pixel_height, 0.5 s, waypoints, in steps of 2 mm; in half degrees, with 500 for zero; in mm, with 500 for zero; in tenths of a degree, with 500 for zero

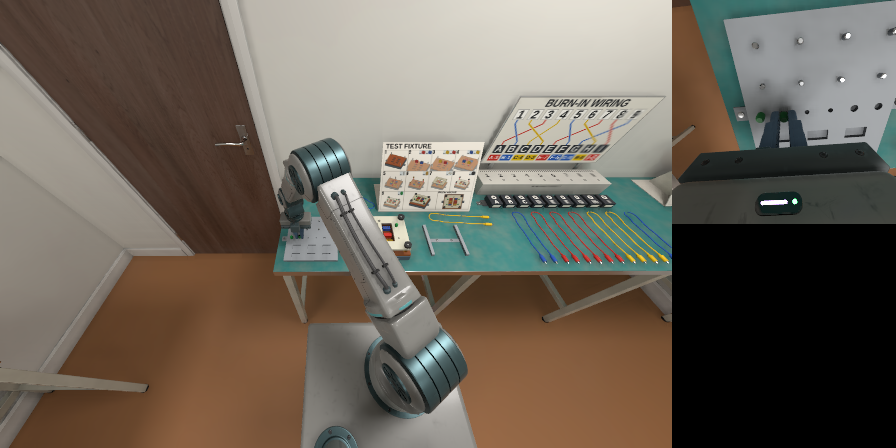R -149 741 542, 0 100 0, 100 0 0, 11. Base. Camera 1571, 0 78 63, 100 0 0

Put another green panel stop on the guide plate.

R315228443500500500495 B500500500
